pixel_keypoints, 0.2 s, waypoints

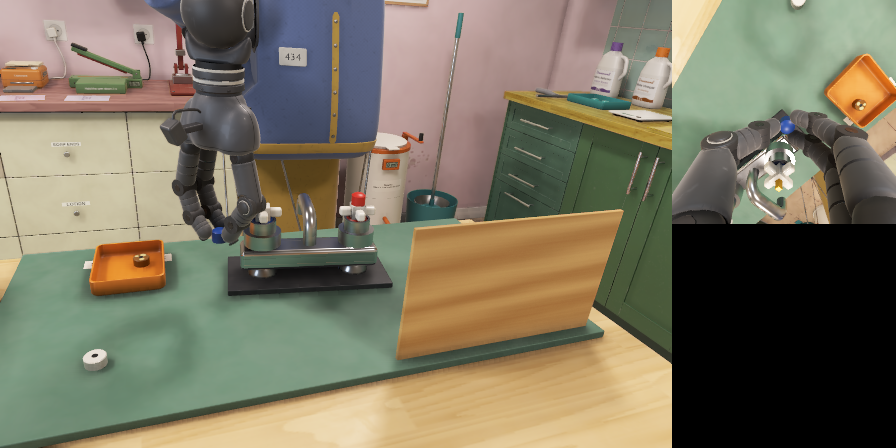R -153 2 657, -8 90 42, -83 -30 47, 10, tips 0 -16 177, 15 17 178, -15 17 179. Base. Camera 410, 6 -91 -41

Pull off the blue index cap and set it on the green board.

R371428502378557507368549499t500504498i500498499m500496499 B500500500
